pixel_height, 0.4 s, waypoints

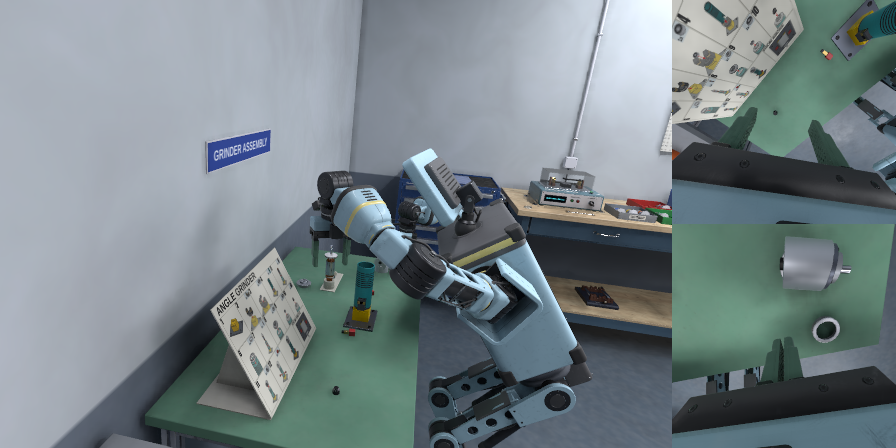R 333 664 1704, -1 100 0, 20 0 98, 4. L 16 440 1073, 1 100 -1, 95 0 31, 72. Base. Camera 755, 2 30 95, 100 -7 0

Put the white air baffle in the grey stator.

R407260050501500499503 L329260314
